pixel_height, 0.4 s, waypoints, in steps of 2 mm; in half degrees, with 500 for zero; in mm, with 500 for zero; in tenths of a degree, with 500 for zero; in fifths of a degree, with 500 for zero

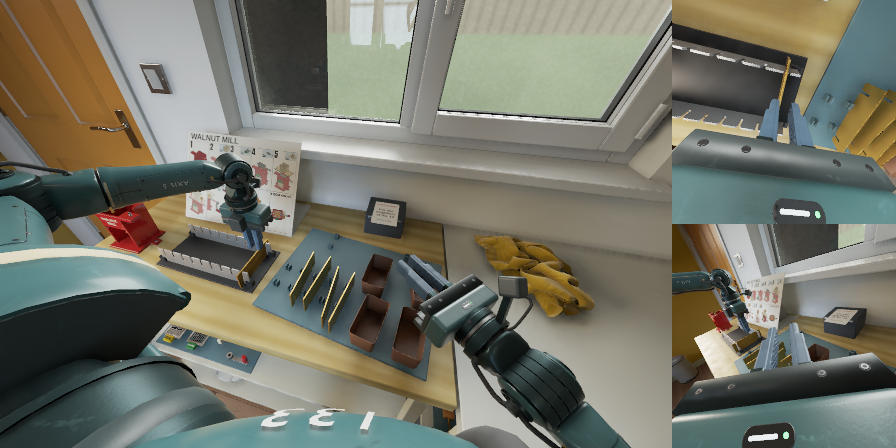R 126 320 281, -50 1 87, 87 1 50, 16. L -211 441 464, 1 100 1, 95 -1 -32, 14. Base. Head 31 39. Camera 1326, 0 63 78, 100 0 0

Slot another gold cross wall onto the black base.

R408265503500500501500 L279247453500500500500 E499500
